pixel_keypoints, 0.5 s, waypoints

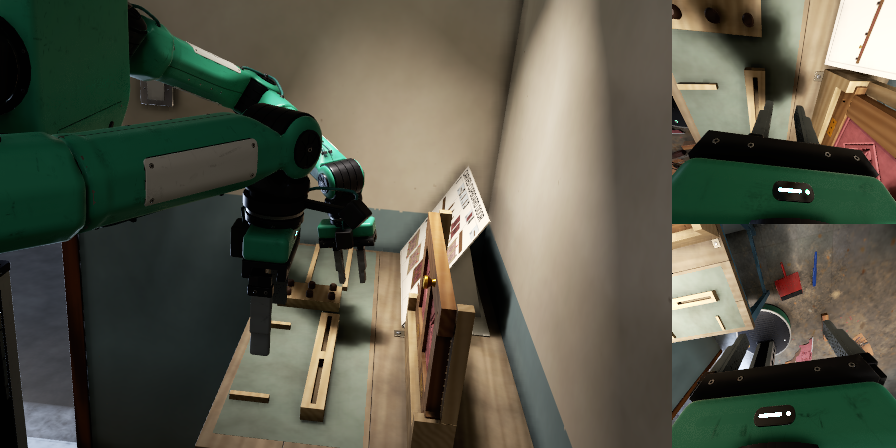R -76 107 776, -8 93 35, -8 35 -93, 110. L 34 108 1381, 11 94 31, 98 -5 -21, 32. Base. Camera 1519, 7 -93 -35

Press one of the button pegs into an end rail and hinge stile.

R438493500 L518503545511587536498570555 B500500500
